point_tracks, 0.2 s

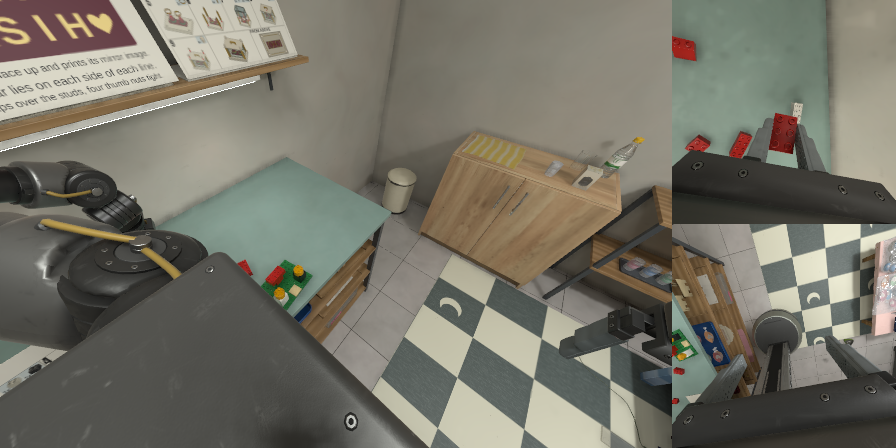R 325 175 239, -1 67 74, 77 48 -43, 110. L -575 50 673, -39 38 84, -38 -90 23, 30. Base. Head 40 47. Camera 720, 1 -68 -74
0: (820.7, 362.7, 0.150)
1: (565.9, 343.4, 0.267)
2: (732.1, 441.3, 0.211)
10: (128.2, 224.4, 0.572)
11: (141.9, 232.0, 0.678)
12: (144.9, 247.3, 0.667)
base: (0.000, 0.000, 0.000)
head: (0.698, 0.819)

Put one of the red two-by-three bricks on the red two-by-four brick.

0: (819.4, 361.6, 0.151)
1: (565.6, 342.9, 0.267)
2: (731.6, 440.5, 0.212)
10: (158.5, 234.6, 0.613)
11: (167.1, 247.0, 0.713)
12: (168.3, 252.7, 0.707)
